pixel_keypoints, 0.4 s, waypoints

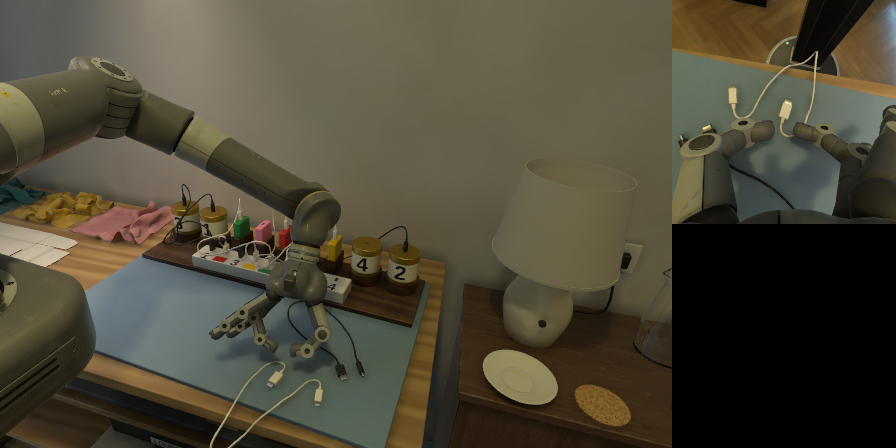R -100 241 779, -21 98 -7, -97 -20 14, 22, tips 0 -24 157, 30 124 157, 0 22 160, -30 117 163. Base. Camera 627, 4 -89 -45

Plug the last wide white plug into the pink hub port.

R453590511450686510427677512t500500500i500499501m500501500r500504496
